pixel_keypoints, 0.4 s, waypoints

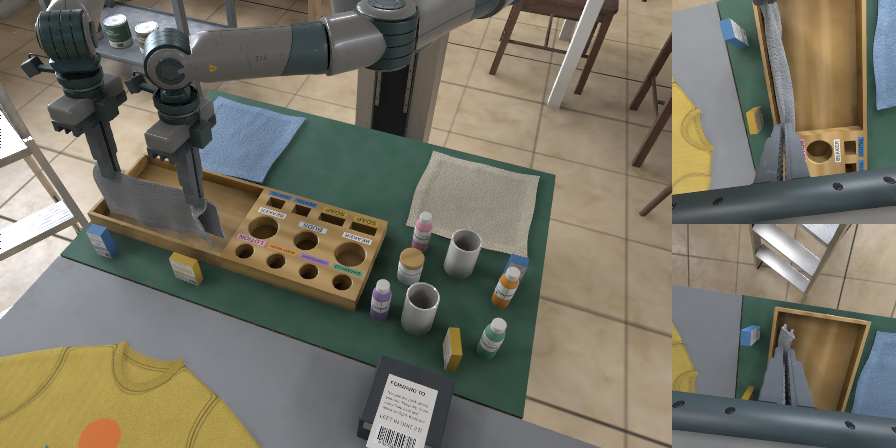R -422 -102 966, -5 72 69, 35 -64 69, 5. L -254 -51 925, -5 72 69, 35 -63 69, 5. Camera 1579, 2 -65 -76

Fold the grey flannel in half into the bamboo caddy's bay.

R258335500271423500279412500 L349372500362451498357461503
